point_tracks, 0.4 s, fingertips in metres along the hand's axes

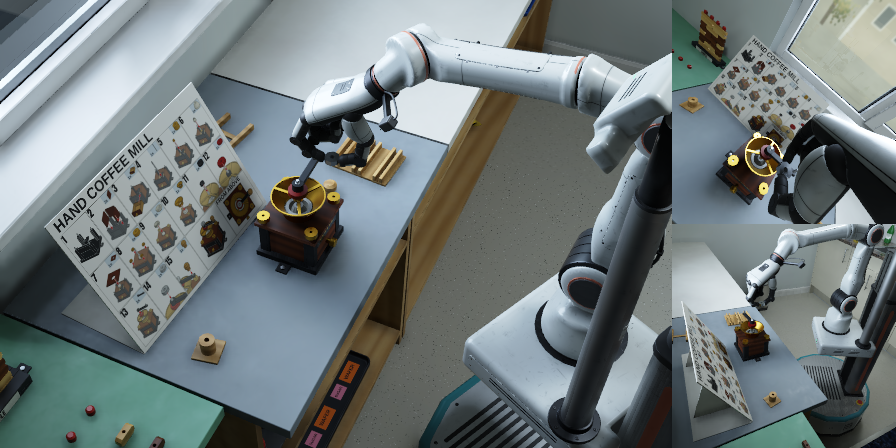R -8 -113 1687, -1 66 75, -96 -21 18, 12, tips 25 42 155, 25 87 156, 9 64 89, -14 61 79, -32 59 73. Base. Camera 1389, -1 -67 -74
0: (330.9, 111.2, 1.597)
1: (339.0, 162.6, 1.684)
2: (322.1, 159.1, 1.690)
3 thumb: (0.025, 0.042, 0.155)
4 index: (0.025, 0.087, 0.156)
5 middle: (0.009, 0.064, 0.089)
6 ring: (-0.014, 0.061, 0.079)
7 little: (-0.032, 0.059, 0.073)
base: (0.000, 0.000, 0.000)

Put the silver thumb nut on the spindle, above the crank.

0: (296.3, 114.7, 1.590)
1: (302.3, 166.1, 1.677)
2: (292.4, 162.8, 1.682)
3 thumb: (0.026, 0.048, 0.153)
4 index: (0.026, 0.082, 0.154)
7 little: (-0.031, 0.059, 0.073)
